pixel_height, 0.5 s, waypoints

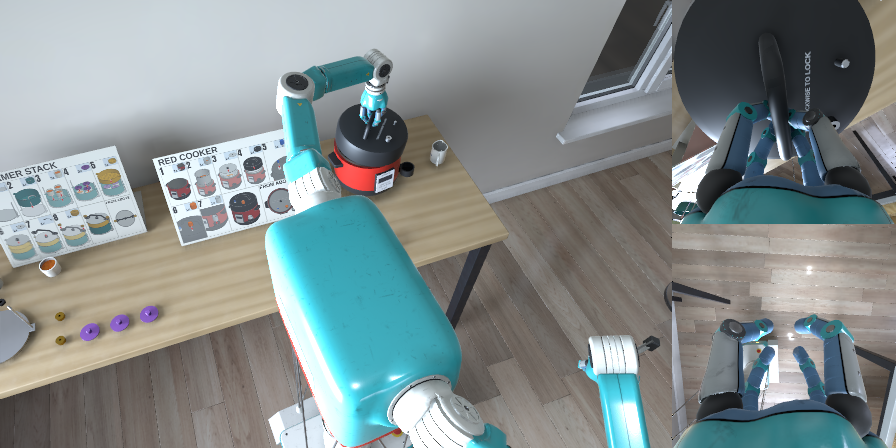R 560 1026 366, 40 90 16, -32 31 -90, 36, tips 0 -25 123, 24 0 123, 0 25 123, -25 0 123. L 112 1088 1213, 0 100 -1, 94 0 34, 0, tips 0 3 122, 9 0 118, 0 -6 119, -6 0 123. Base. Camera 1356, -1 80 59, 100 1 0

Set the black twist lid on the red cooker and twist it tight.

R606374330500500500501t500500500i500500500m500501500r500500500 L365121260500500500500t500478481i480500484m500523481r533500470 B500500500
